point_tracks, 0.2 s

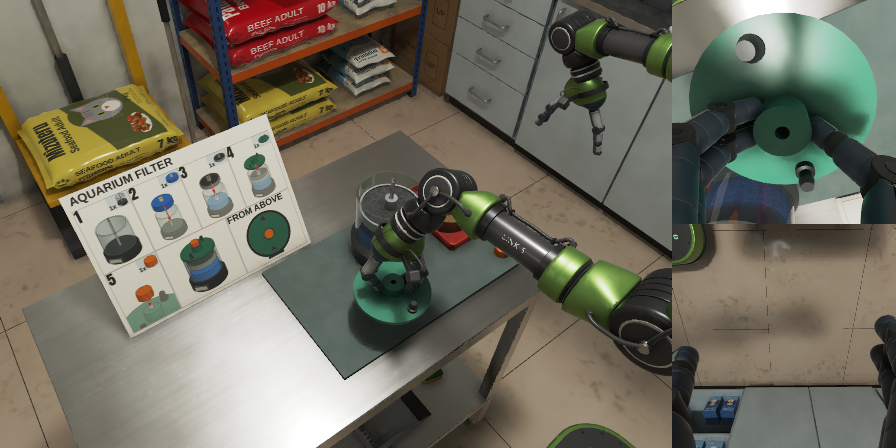R 543 -211 1315, 0 67 74, -65 -56 51, 126, tips 0 -75 146, 12 74 147, -12 74 147. L 104 109 1043, -1 67 74, -98 12 -12, 31, tips 0 24 145, 12 -24 147, -12 -24 146. Base. Camera 966, 0 -67 -74
0: (585.5, 88.1, 1.226)
1: (596.3, 147.6, 1.277)
2: (542.3, 117.3, 1.352)
3: (0.000, -0.075, 0.146)
4: (0.012, 0.074, 0.147)
5: (-0.012, 0.074, 0.147)
10: (397.2, 239.8, 0.954)
11: (377.9, 284.1, 1.040)
12: (405.0, 280.3, 1.046)
13: (0.000, 0.024, 0.145)
14: (0.012, -0.024, 0.147)
15: (-0.012, -0.024, 0.146)
base: (0.000, 0.000, 0.000)

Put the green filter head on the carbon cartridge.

0: (585.6, 88.1, 1.226)
1: (596.3, 147.6, 1.278)
2: (542.3, 117.2, 1.352)
10: (401.0, 213.8, 0.901)
11: (384.8, 262.3, 0.987)
12: (405.1, 259.5, 0.992)
13: (0.000, 0.017, 0.143)
14: (0.012, -0.018, 0.145)
15: (-0.012, -0.019, 0.145)
